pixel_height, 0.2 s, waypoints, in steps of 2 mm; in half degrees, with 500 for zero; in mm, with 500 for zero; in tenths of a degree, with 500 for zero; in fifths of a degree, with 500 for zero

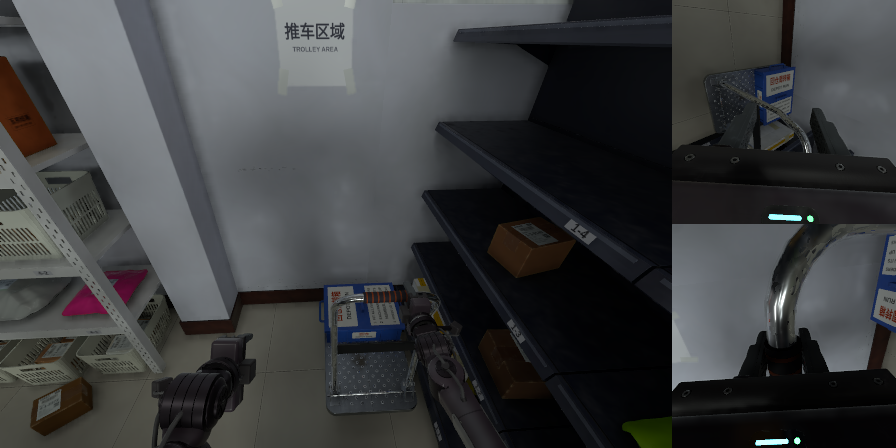R 214 628 553, -5 16 99, 1 99 -16, 32. L -191 551 310, 0 70 71, 0 -71 70, 60. Base. Head 0 34. Camera 1424, 0 57 82, 100 0 0

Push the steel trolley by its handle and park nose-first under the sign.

R406290397498500500468 L245354436 B500500500 E500501
